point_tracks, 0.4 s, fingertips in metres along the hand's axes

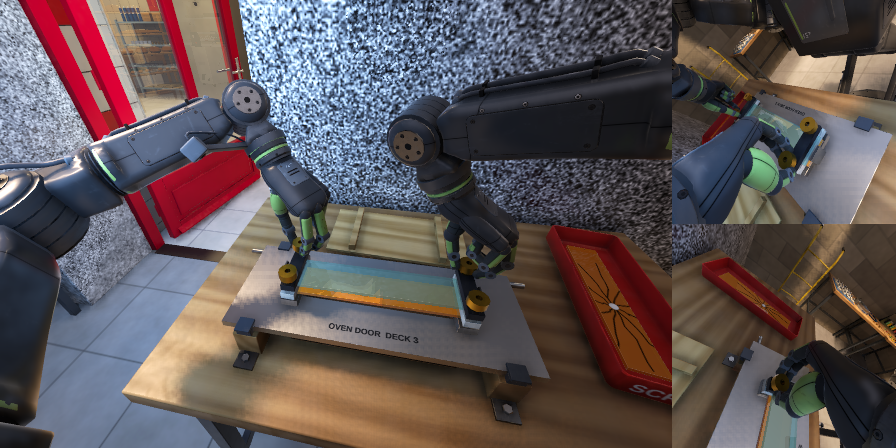R 203 62 419, -1 80 60, 93 22 -28, 17, tips 14 32 124, 23 65 125, 6 63 125, -10 43 56, -22 42 51. L -60 31 460, 1 80 60, -78 -37 50, 17, tips 14 -30 124, 25 -62 126, 5 -62 125, -10 -43 55, -22 -42 50. Base. Camera 430, 0 -80 -59
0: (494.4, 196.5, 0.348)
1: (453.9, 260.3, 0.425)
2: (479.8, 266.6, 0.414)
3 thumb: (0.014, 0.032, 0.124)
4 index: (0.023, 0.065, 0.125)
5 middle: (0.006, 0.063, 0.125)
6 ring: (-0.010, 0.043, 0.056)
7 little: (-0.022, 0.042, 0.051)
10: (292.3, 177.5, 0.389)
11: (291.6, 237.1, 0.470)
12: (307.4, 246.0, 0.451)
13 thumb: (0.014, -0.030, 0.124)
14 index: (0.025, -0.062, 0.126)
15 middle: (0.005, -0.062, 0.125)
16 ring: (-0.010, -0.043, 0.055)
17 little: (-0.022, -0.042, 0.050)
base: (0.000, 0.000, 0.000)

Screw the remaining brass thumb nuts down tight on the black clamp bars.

0: (493.0, 194.5, 0.350)
1: (451.9, 260.2, 0.424)
2: (479.9, 262.8, 0.420)
3 thumb: (0.014, 0.028, 0.124)
4 index: (0.023, 0.069, 0.125)
5 middle: (0.006, 0.066, 0.125)
6 ring: (-0.011, 0.043, 0.056)
7 little: (-0.021, 0.042, 0.051)
10: (292.3, 177.6, 0.388)
11: (288.1, 238.4, 0.467)
12: (309.6, 245.3, 0.452)
13 thumb: (0.014, -0.026, 0.124)
14 index: (0.024, -0.066, 0.126)
15 middle: (0.004, -0.066, 0.125)
17 little: (-0.021, -0.041, 0.051)
